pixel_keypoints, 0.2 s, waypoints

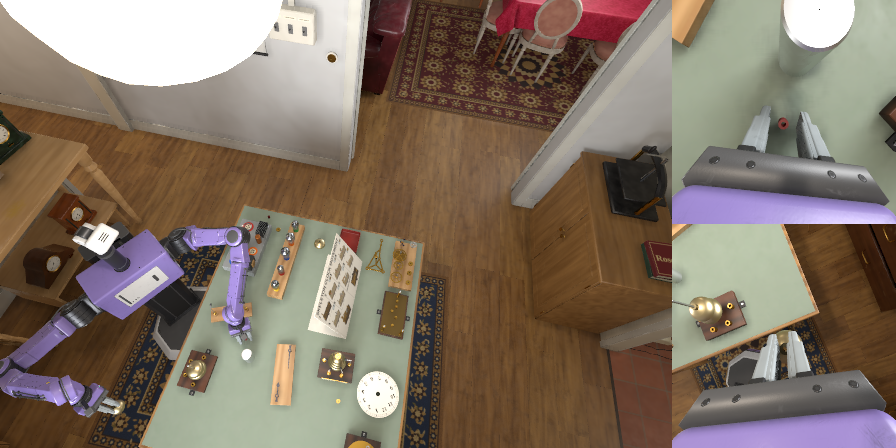R -840 690 1354, 38 62 68, -43 78 -46, 15. L -433 550 1721, 10 76 64, -94 29 -20, 38. Base. Camera 1795, 3 -50 -86

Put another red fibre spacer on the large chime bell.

R251757500280767497276775502 L402648500407671502411668498
